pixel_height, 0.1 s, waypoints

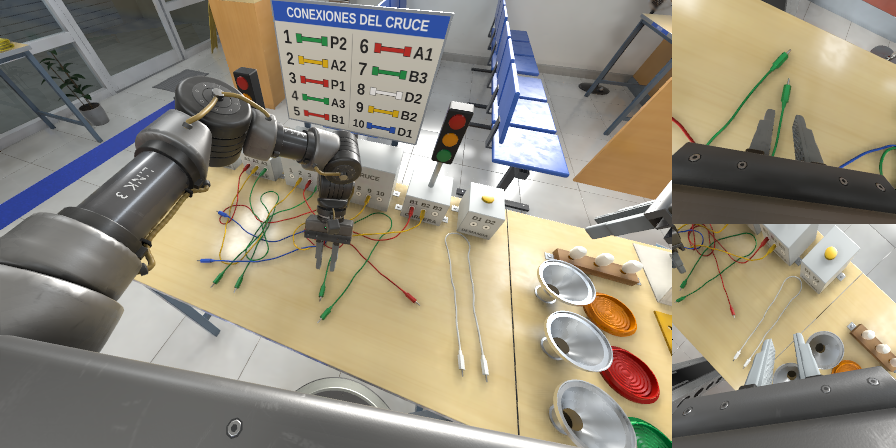R 432 319 251, -25 91 34, 81 0 59, 26. L -26 561 317, -10 84 -54, -98 0 19, 25. Base. Camera 616, 0 78 62, 100 0 0

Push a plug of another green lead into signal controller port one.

R602225297 L324267051500501499500 B500500500
